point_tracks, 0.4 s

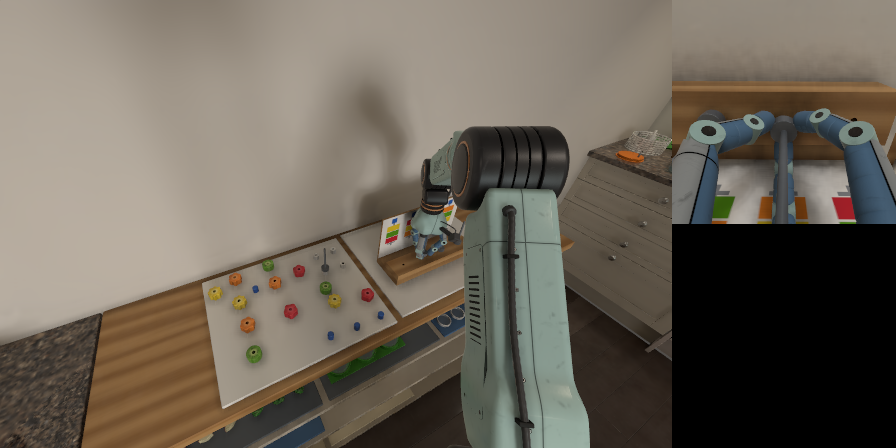R 259 81 830, 4 81 59, -100 -1 7, 19, tips 0 -18 146, 15 9 146, -15 8 146. Base. Head -27 39. Camera 662, 0 -77 -63
0: (428.9, 217.1, 0.759)
1: (429.1, 250.4, 0.828)
2: (415.7, 250.2, 0.831)
3: (0.000, -0.018, 0.146)
4: (0.015, 0.009, 0.146)
5: (-0.015, 0.008, 0.146)
base: (0.000, 0.000, 0.000)
head: (-0.472, 0.688)

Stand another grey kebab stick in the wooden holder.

0: (428.3, 219.2, 0.764)
1: (426.0, 252.1, 0.833)
2: (417.7, 252.0, 0.835)
3: (0.000, -0.010, 0.143)
4: (0.005, 0.003, 0.141)
5: (-0.004, 0.001, 0.140)
